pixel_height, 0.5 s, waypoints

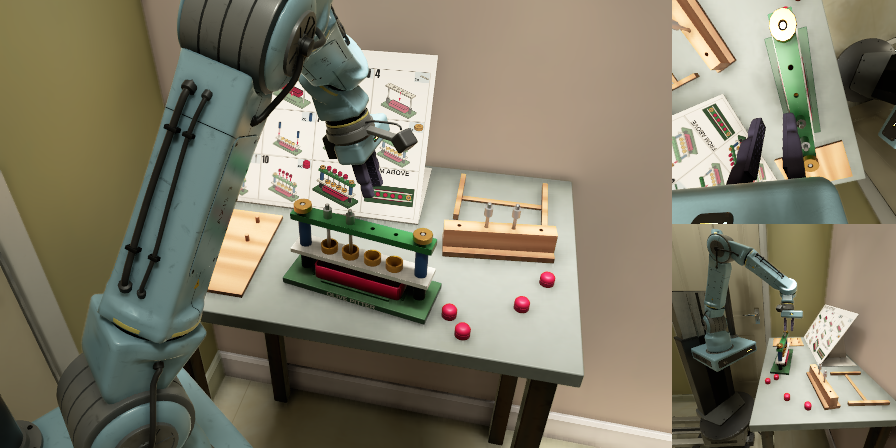R 32 545 781, 26 96 -12, -43 0 -90, 22. Base. Camera 736, -2 62 79, 100 3 0

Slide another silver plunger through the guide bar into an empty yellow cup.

R475189138489499479500 B500500500
